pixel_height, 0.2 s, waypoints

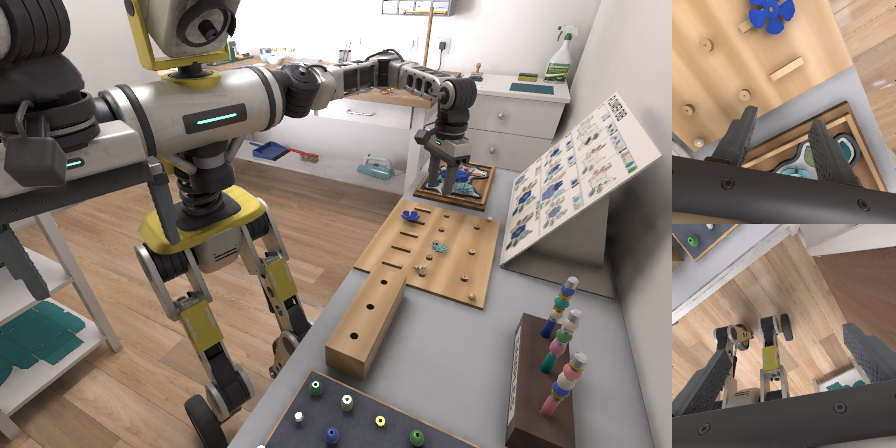R -227 220 272, 0 100 0, -73 0 -68, 110. L 248 386 748, -1 100 0, -34 0 94, 51. Base. Camera 457, 0 56 83, 100 0 0

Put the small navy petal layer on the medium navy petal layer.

R109255238 L425190071500490500500
